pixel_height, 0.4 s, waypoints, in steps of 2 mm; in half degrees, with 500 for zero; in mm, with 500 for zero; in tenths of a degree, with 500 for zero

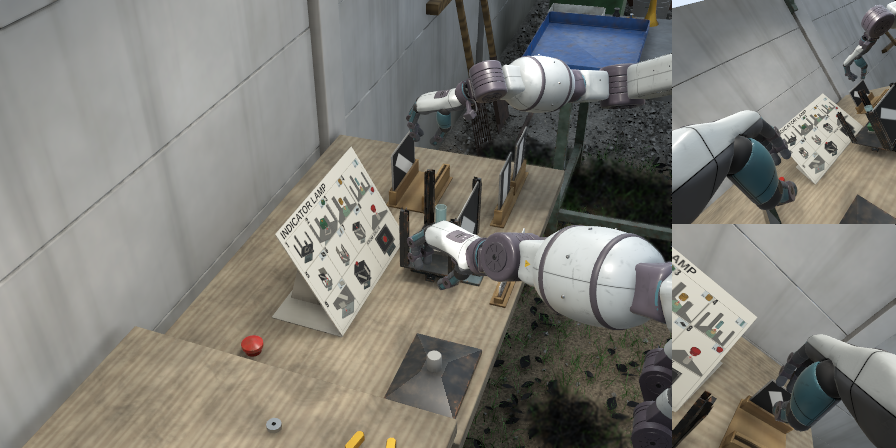R 181 1011 1832, -14 96 23, -87 -23 44, 24, tips 21 36 153, 33 80 155, 9 80 154. L 132 939 1166, -27 91 32, 59 42 -69, 37, tips 22 -29 153, 34 -87 155, 9 -87 155. Base. Camera 2029, -4 57 82, 100 6 0

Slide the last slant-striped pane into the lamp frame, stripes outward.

R403127487528501463501t500500500i500501500m500501500 L433270545500500500499t500500501i500500500m500500500 B500500500
